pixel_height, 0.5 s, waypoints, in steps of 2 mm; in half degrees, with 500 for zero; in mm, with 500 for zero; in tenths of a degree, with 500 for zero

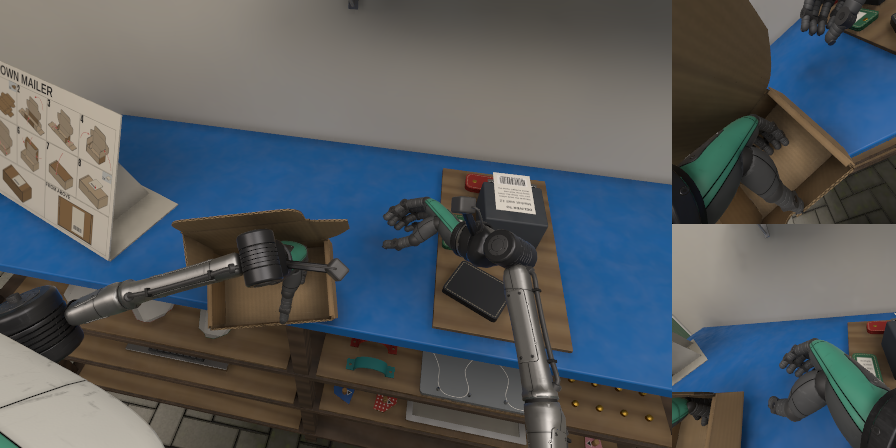R 98 591 514, -81 58 12, 14 -1 99, 46, tips 15 17 124, 21 77 125, 4 77 125, -13 78 121, -27 80 109. L -73 659 432, -2 100 -9, -14 -9 -99, 74, tips 9 13 122, 21 -75 125, 4 -78 125, -13 -74 121, -27 -76 109. Base. Camera 1513, 0 74 67, 100 0 0

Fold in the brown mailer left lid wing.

R390229461500500500499t500500500i500500501m500500500r500500500l500500500 L293289426502500499484t506484504i500500500m500499501r500500500l500500500 B500500500
